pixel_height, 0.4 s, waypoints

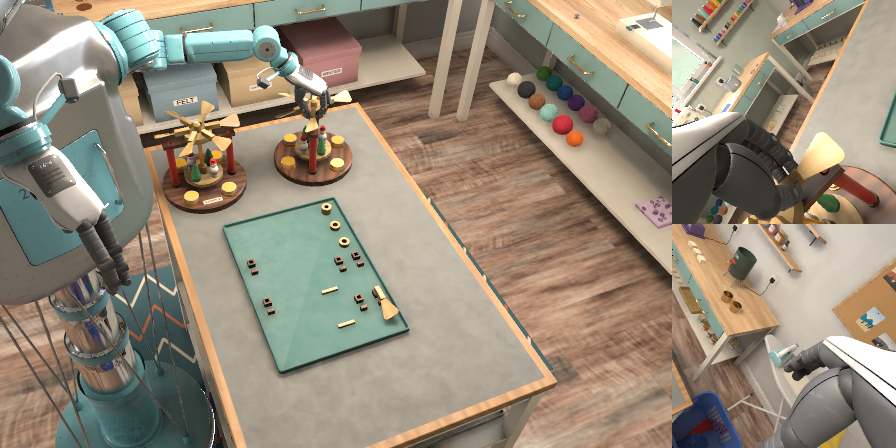R -266 593 500, 0 100 0, 71 0 -71, 96, tips 15 -12 123, 21 106 124, 4 106 125. L -15 1010 1338, 6 100 6, -100 5 8, 8, tips 15 -36 123, 23 -59 125, 6 -59 125. Base. Camera 1208, 3 73 68, 100 -4 0

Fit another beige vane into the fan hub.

R091251614 L312112198500500500498t501500500i500500501m500501500 B500500500
